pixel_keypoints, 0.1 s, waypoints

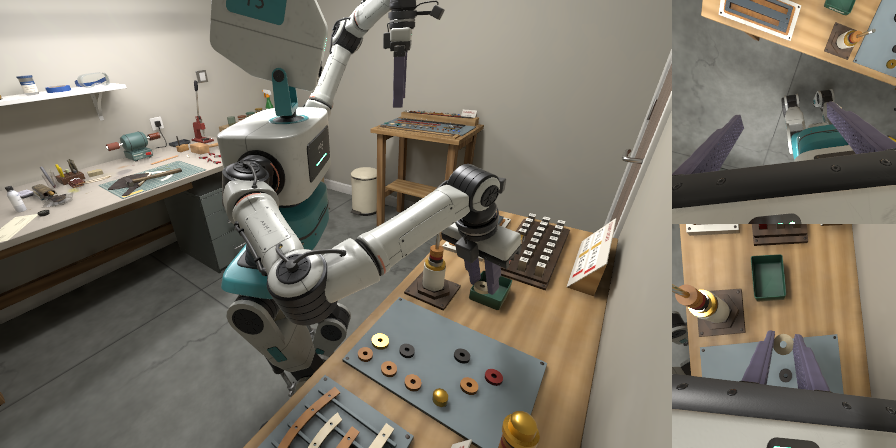R 303 119 697, 35 68 64, 61 36 -71, 29. L 174 -345 930, 5 87 49, -22 49 -85, 128. Base. Camera 604, -5 -87 -49

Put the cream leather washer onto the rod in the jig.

R627472532626529518636534548 L564238501 B500500500
